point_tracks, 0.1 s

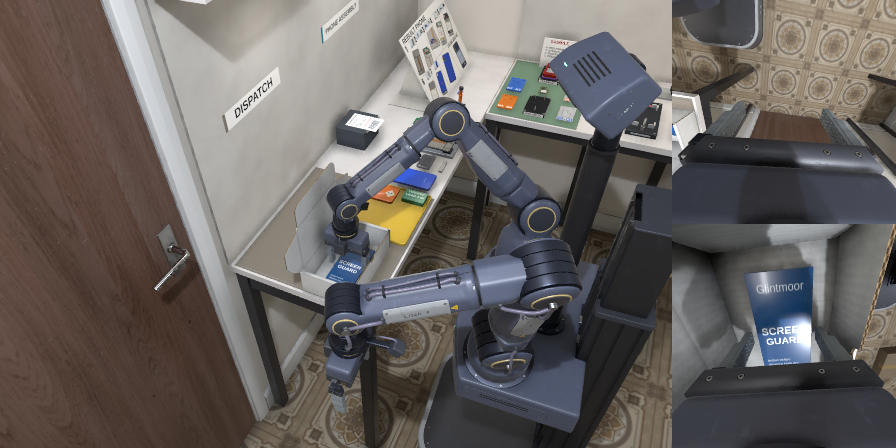R 34 106 1486, 7 71 70, 88 28 -38, 89. L 32 297 1045, 7 71 70, -39 66 -64, 110. Base. Camera 1137, -7 -71 -70
0: (345.0, 230.9, 1.402)
1: (330.1, 255.9, 1.506)
2: (365.7, 268.1, 1.465)
10: (348.0, 343.2, 0.961)
11: (338.4, 408.1, 1.004)
12: (363.7, 350.7, 1.087)
base: (0.000, 0.000, 0.000)

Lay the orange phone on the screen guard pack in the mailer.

0: (345.8, 221.4, 1.389)
1: (331.5, 246.3, 1.495)
2: (366.0, 260.3, 1.449)
10: (348.1, 343.2, 0.961)
11: (338.4, 408.2, 1.003)
12: (363.8, 350.8, 1.086)
base: (0.000, 0.000, 0.001)
